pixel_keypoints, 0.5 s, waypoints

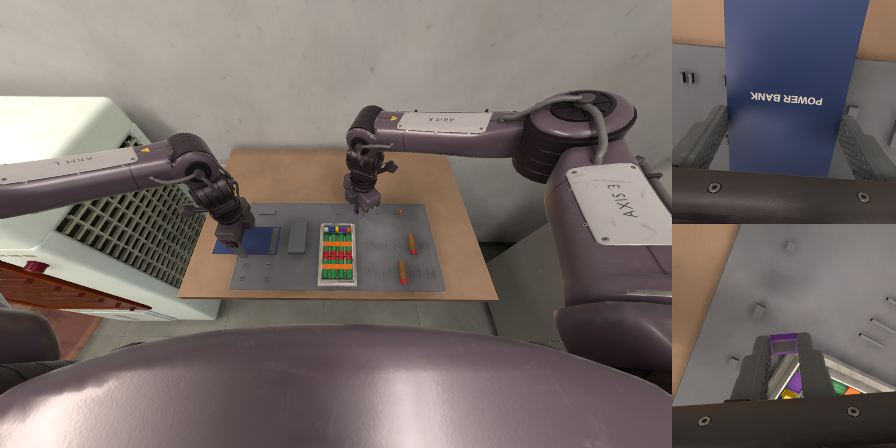R 70 -40 687, 1 53 85, 53 72 -45, 21. L -250 41 630, 0 53 85, 2 -85 53, 87. Base. Head 0 58. Camera 626, 0 -53 -85

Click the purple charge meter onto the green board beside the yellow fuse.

R513453474506489469516493488 L394484500415498497406545504 B500500500
